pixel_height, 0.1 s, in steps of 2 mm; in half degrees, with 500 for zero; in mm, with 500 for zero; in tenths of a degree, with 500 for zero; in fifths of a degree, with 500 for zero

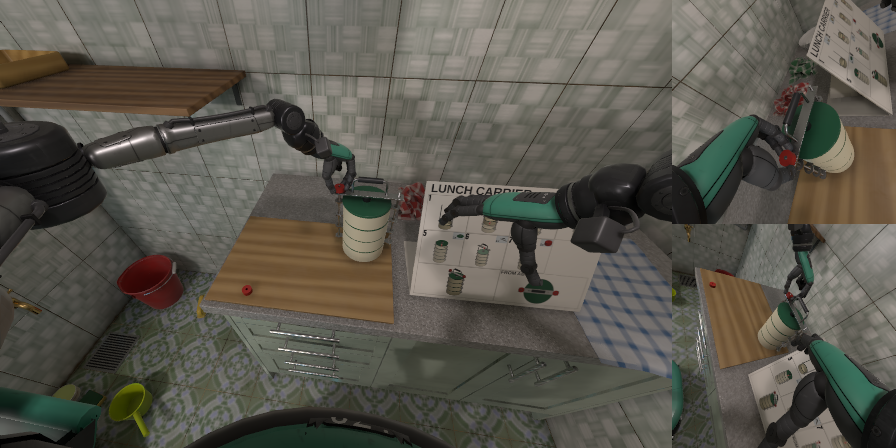R 249 326 262, 0 100 0, -57 0 82, 96, tips 15 -33 109, 21 126 110, 3 127 111, -13 127 108, -30 122 87. L 9 367 500, 4 100 0, -83 3 -56, 19, tips 14 -29 125, 24 -63 126, 6 -62 126, -10 -43 56, -22 -42 51. Base. Head 8 45. Camera 1508, 0 71 71, 100 0 0

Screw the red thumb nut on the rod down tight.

R481249591t500501501i500501499m500500500l500500500 L338185571500500500502t501500500i500498500m500498500r500500500l501501501 B500500500
